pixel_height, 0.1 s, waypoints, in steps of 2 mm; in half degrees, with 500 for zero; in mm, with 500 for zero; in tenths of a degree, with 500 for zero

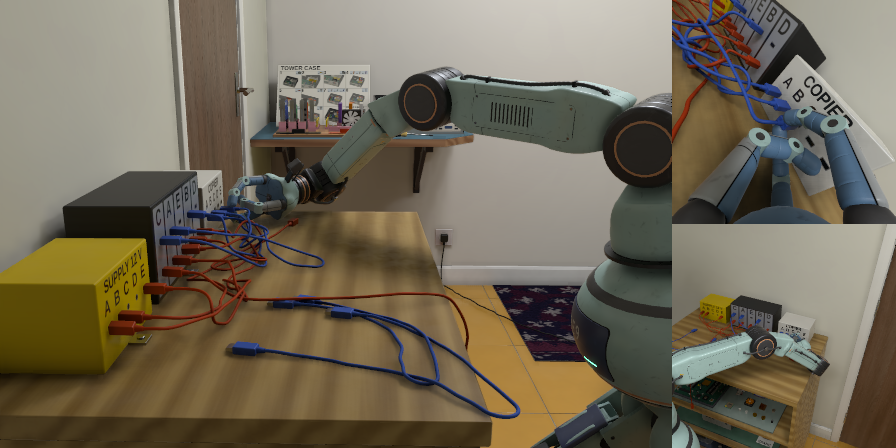R -197 294 1197, -68 6 -73, -73 -18 66, 16, tips 0 28 100, 10 2 143, -10 0 142. Base. Camera 1160, 0 26 96, 100 1 0

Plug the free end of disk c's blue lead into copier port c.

R230208432500499500497t500500501i482497490m518500490 B500500500
